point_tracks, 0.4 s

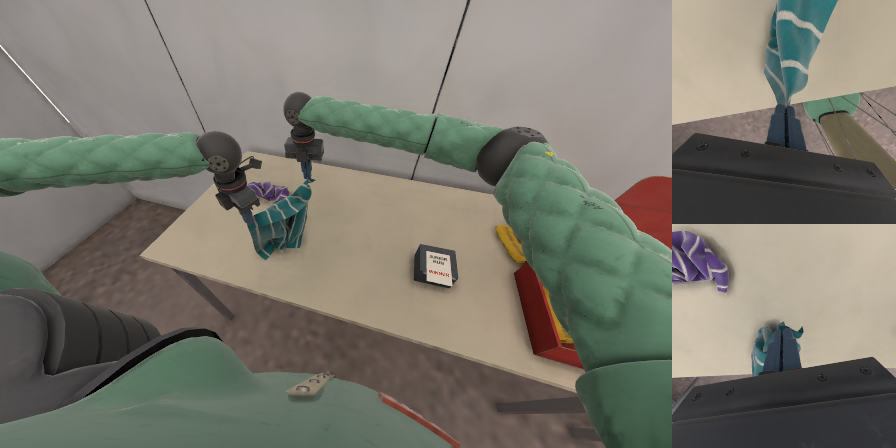R -96 -166 756, 0 65 76, 99 9 -8, 1. L -247 -14 631, 0 65 76, 76 50 -42, 2. Base. Head 17 49. Camera 717, 0 -65 -76
0: (302.7, 140.6, 0.666)
1: (303.4, 173.5, 0.757)
2: (309.6, 174.0, 0.756)
10: (232.8, 184.8, 0.540)
11: (249.7, 219.9, 0.626)
12: (245.1, 216.1, 0.636)
base: (0.000, 0.000, 0.000)
head: (0.299, 0.849)

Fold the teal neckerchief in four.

0: (320.7, 129.4, 0.651)
1: (319.0, 164.3, 0.743)
2: (325.7, 165.0, 0.740)
10: (256.5, 175.2, 0.510)
11: (271.4, 213.3, 0.597)
12: (265.2, 209.9, 0.605)
head: (0.297, 0.849)
